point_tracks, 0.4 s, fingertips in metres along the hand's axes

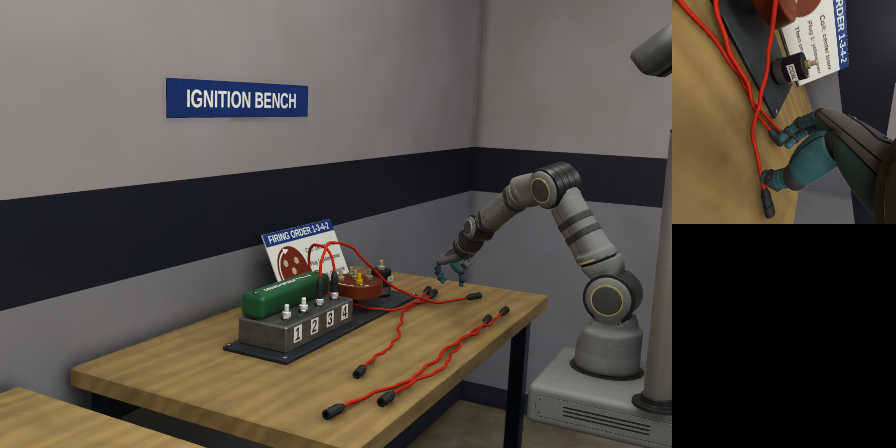R 317 156 2070, 23 83 51, -78 -15 60, 42, tips 13 12 104, 17 67 105, 3 67 105. Base. Camera 556, 3 -99 -16
0: (444.0, 244.5, 2.009)
1: (461.0, 282.4, 2.052)
2: (441.1, 278.0, 2.089)
3 thumb: (0.013, 0.012, 0.104)
4 index: (0.017, 0.067, 0.105)
5 middle: (0.003, 0.067, 0.105)
base: (0.000, 0.000, 0.000)

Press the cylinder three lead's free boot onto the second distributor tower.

0: (463.2, 240.6, 2.099)
1: (477.4, 281.6, 2.117)
2: (461.9, 276.1, 2.167)
5 middle: (0.004, 0.067, 0.105)
